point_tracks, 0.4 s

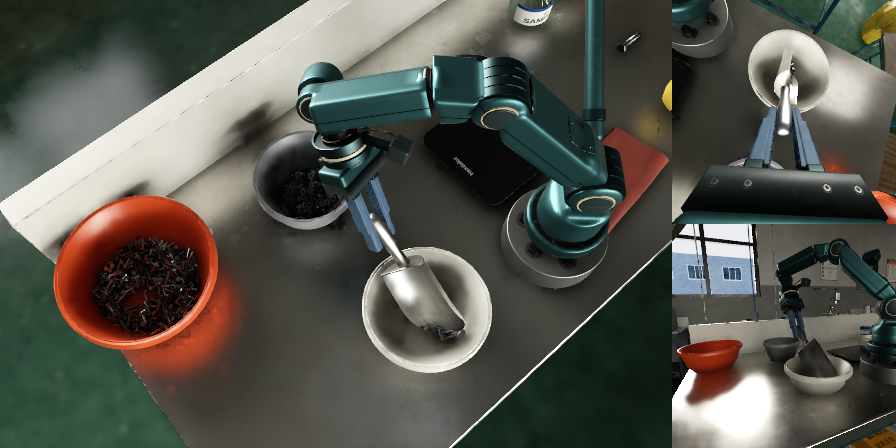R 60 14 881, 33 72 61, -59 66 -47, 20. Camera 936, -3 -42 -91
0: (351.2, 164.3, 0.808)
1: (387.5, 223.8, 0.890)
2: (370.8, 243.9, 0.871)

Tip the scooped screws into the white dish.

0: (354.2, 155.8, 0.808)
1: (378.1, 225.4, 0.885)
2: (374.1, 235.0, 0.871)
